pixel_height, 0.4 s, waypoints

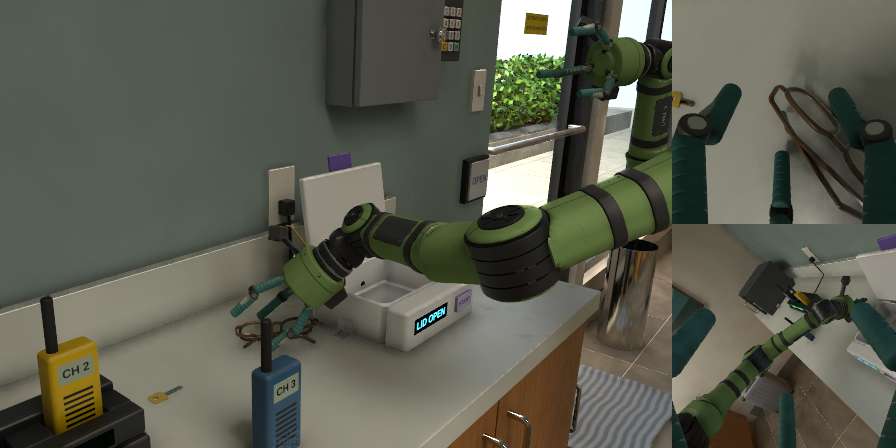R 376 32 1071, -91 7 -42, -39 26 88, 102. L -112 422 886, -73 69 2, 9 6 99, 73. Camera 464, 1 28 96, 100 -2 0

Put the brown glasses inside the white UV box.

R561066432 L256324040500500501469
